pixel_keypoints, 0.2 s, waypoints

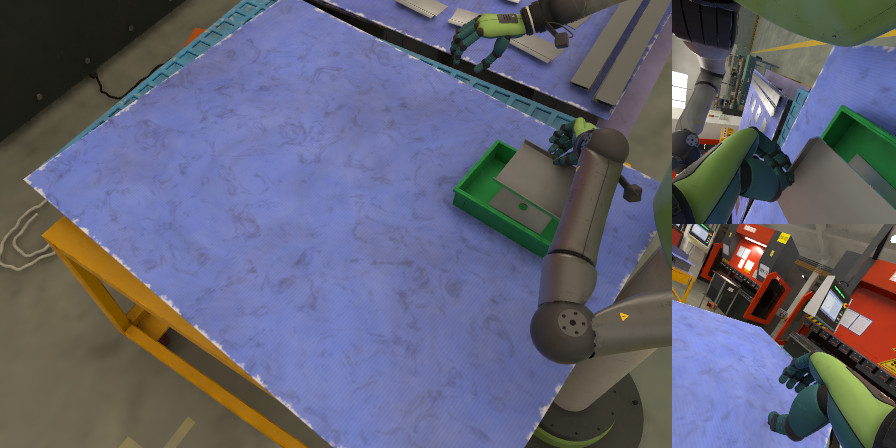R 293 -358 1272, -45 56 70, -89 -29 -35, 41, tips 15 19 124, 21 75 125, 4 75 125, -12 76 122, -28 78 109. L 466 -135 1188, -35 21 91, -69 60 -41, 0, tips 16 -40 124, 21 -52 126, 4 -50 123, -12 -44 119, -28 -50 109. Camera 1995, -1 -56 -83

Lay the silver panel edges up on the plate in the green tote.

R665193500642267501618249499t500500500i500500500m500501501r500500500l500500500 L762372515715407511721397514t499469483i498523488m500504498r500500500l500500500
